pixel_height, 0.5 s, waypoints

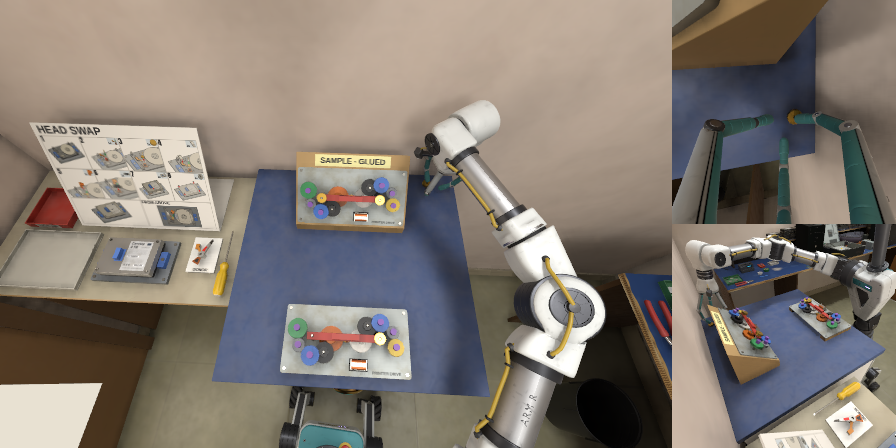R 287 714 511, 2 99 17, 60 -15 78, 37, tips 0 -25 200, 22 13 200, -22 12 200. Base. Camera 739, 0 88 47, 100 0 0

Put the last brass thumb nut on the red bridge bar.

R431188018500500500499t500500500i500500500m500500500 B500500500
